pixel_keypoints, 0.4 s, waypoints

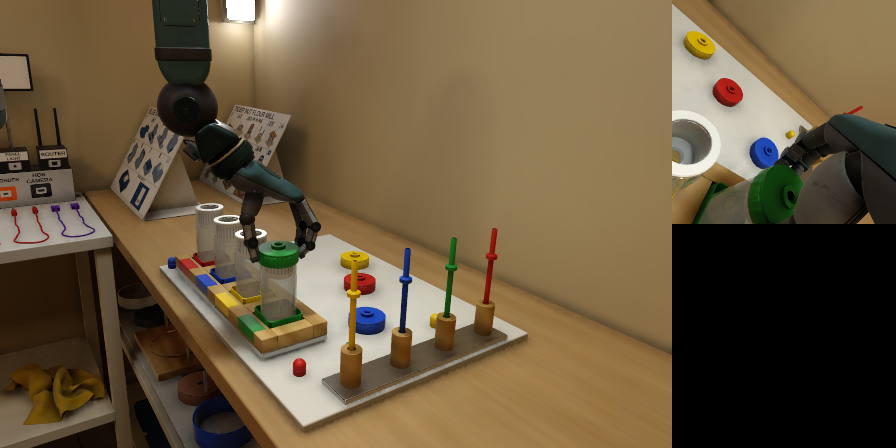R -86 38 767, 2 98 20, 94 -8 32, 50, tips 8 13 124, 22 77 126, 5 80 124. Base. Camera 418, 2 -95 -30

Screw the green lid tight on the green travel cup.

R440418493423540506459537495t516543486i498473493m500484498 B500500500
